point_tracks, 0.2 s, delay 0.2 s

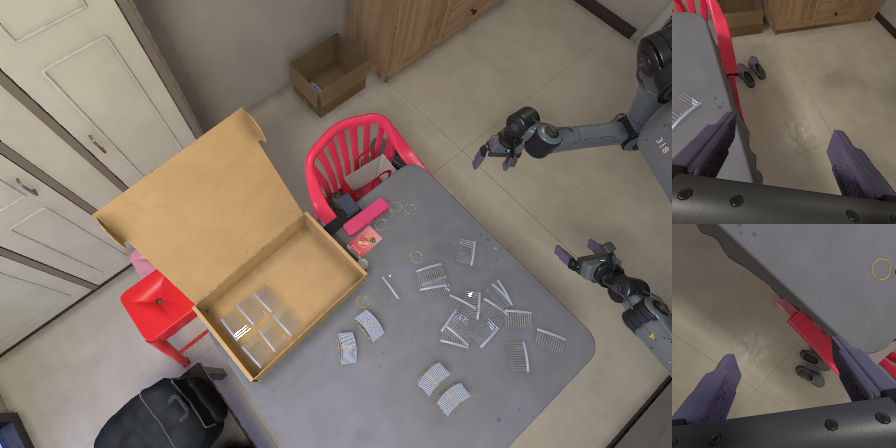R 511 -195 1347, -10 46 88, -99 -2 -11, 94. L 713 71 1214, -13 -47 87, 98 -17 6, 94. Base. Camera 1384, 0 -36 -93
0: (507.0, 140.6, 1.241)
1: (506.1, 164.6, 1.353)
2: (473.2, 163.2, 1.341)
10: (602.8, 269.8, 1.110)
11: (592.4, 243.6, 1.218)
12: (556.2, 250.0, 1.211)
base: (0.000, 0.000, 0.000)

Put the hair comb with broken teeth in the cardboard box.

0: (507.0, 140.5, 1.241)
1: (506.1, 164.4, 1.353)
2: (473.1, 163.1, 1.341)
10: (602.8, 269.7, 1.110)
11: (592.4, 243.4, 1.218)
12: (556.1, 249.9, 1.211)
base: (0.117, -0.014, -0.207)
